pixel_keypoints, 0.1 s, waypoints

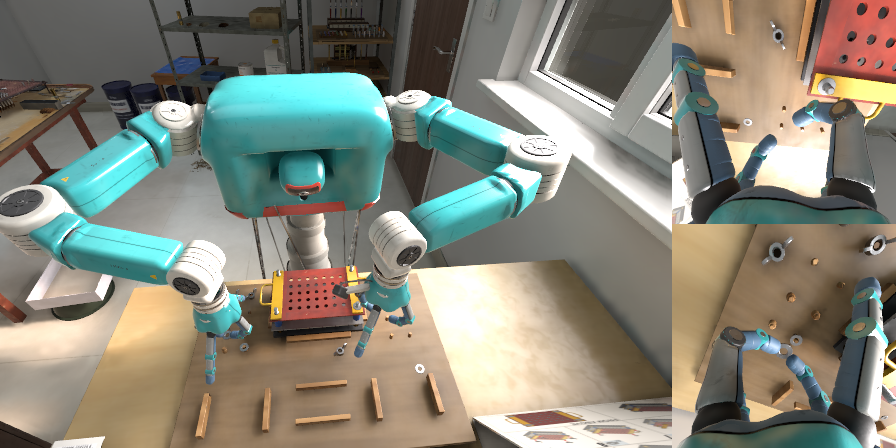R -221 228 640, -1 74 67, 99 8 -7, 14, tips 0 -14 111, 87 0 116, 0 13 111, -88 0 116. L 91 183 625, -1 74 67, -84 -37 39, 28, tips 0 21 111, 96 0 109, 0 -21 111, -96 0 109. Base. Camera 671, 1 -74 -67

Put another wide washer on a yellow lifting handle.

R394590480402646477412642488t500504497i497500503m500495497r500500500 L573608491553655487573667497t500500500i499500501m500500500r500500500 B500500500
